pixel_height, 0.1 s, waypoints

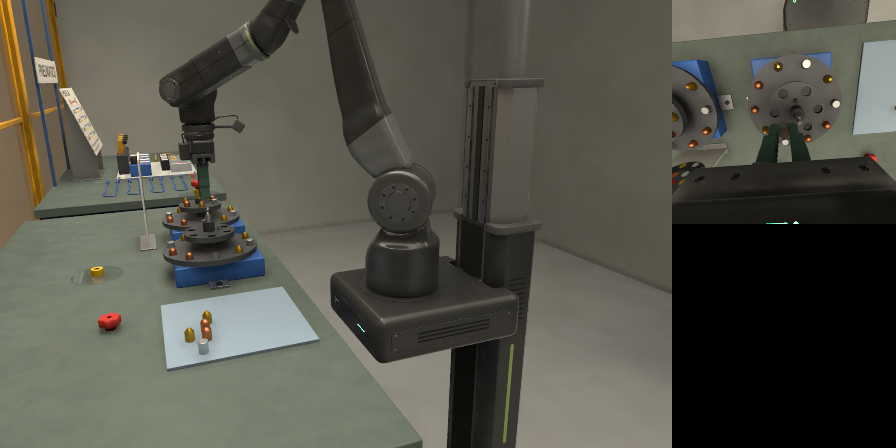R -299 241 1125, 0 100 0, 35 -1 -94, 14. Base. Camera 417, -1 27 96, 100 2 0

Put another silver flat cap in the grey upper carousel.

R204203146501500500493 B500500500
